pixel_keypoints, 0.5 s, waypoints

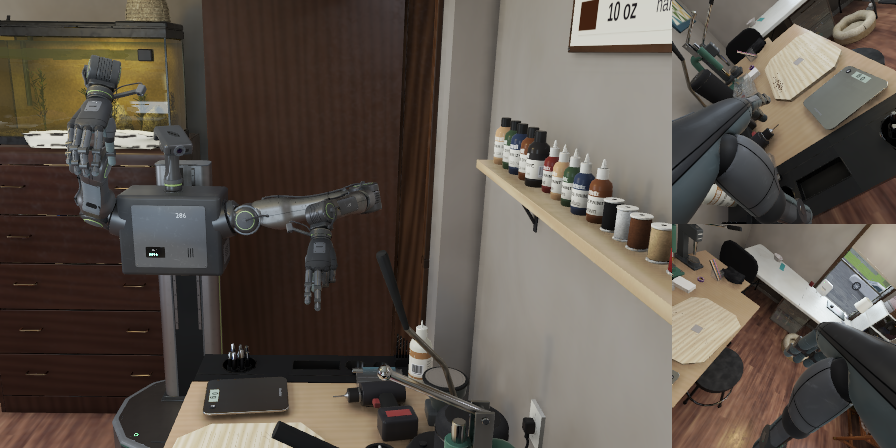R -575 -146 1515, -2 96 27, 0 27 -96, 114, tips 18 -13 147, 25 124 148, 5 125 149, -15 125 145, -33 123 122. L -65 208 1811, -2 96 27, -1 -27 96, 114, tips 18 2 148, 32 -171 115, 4 -162 138, -12 -45 69, -25 -45 65. Camera 902, 1 -96 -27

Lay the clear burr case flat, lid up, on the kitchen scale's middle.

R258259478 L477546501478591501476616501t500500500i500500499m500500500r500500500l501500500
